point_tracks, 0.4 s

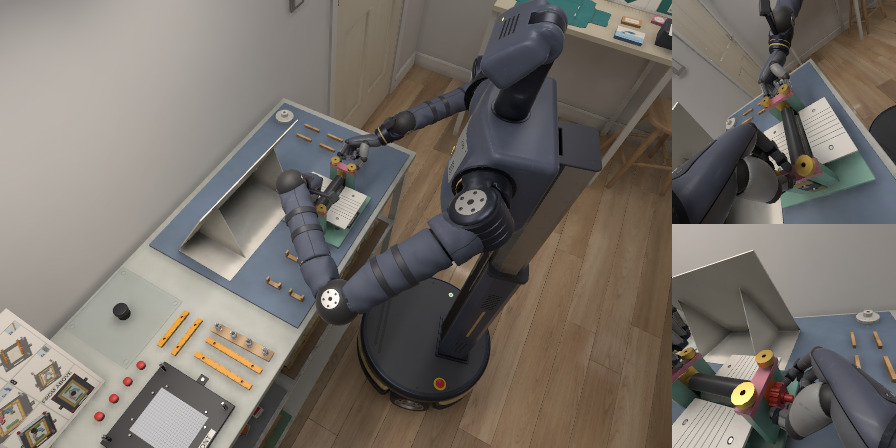R 34 -174 1462, -40 91 13, -87 -42 25, 17, tips 14 26 124, 14 70 125, 6 45 63, -10 43 56, -22 42 51. L -65 -57 1318, -4 57 82, -33 77 -55, 0, tips 15 -38 124, 17 -55 125, 6 -44 74, -10 -40 66, -22 -39 59. Base. Camera 1194, 4 -57 -82
0: (361.3, 131.9, 1.446)
1: (350.9, 169.9, 1.457)
2: (340.6, 165.3, 1.466)
3: (0.014, 0.026, 0.124)
4: (0.014, 0.070, 0.125)
5: (0.006, 0.045, 0.063)
6: (-0.010, 0.043, 0.056)
7: (-0.022, 0.042, 0.051)
10: (311.8, 174.7, 1.220)
11: (310.7, 205.3, 1.312)
12: (313.2, 200.1, 1.323)
13: (0.015, -0.038, 0.124)
14: (0.017, -0.055, 0.125)
15: (0.006, -0.044, 0.074)
16: (-0.010, -0.040, 0.066)
17: (-0.022, -0.039, 0.059)
base: (0.000, 0.000, 0.000)

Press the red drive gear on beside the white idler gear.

0: (360.6, 133.5, 1.441)
1: (347.5, 170.4, 1.455)
2: (341.4, 167.6, 1.461)
3: (0.021, 0.069, 0.104)
4: (0.023, 0.028, 0.104)
7: (-0.021, 0.041, 0.052)
10: (311.8, 180.2, 1.236)
11: (310.6, 210.3, 1.328)
12: (313.2, 205.0, 1.339)
13: (0.015, -0.038, 0.125)
14: (0.016, -0.056, 0.126)
16: (-0.010, -0.040, 0.067)
17: (-0.021, -0.039, 0.059)
